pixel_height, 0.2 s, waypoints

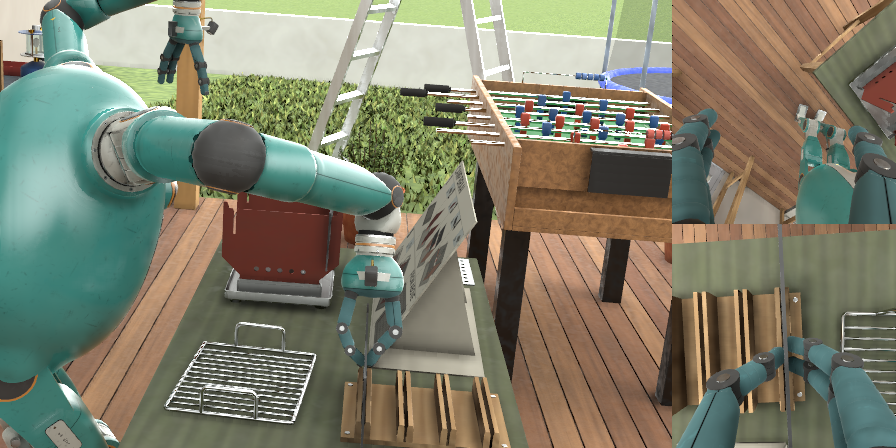R 87 614 1384, -1 94 -34, -100 0 4, 0, tips 0 -6 145, 12 9 146, -12 8 146. L -304 373 2229, 0 100 0, 67 0 -74, 126, tips 0 75 145, 12 -74 147, -12 -74 147. Base. Camera 708, 2 29 96, 100 -7 0

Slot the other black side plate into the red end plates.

R368340117500500500501t500524485i500480490m500482491 L183082335 B500500500
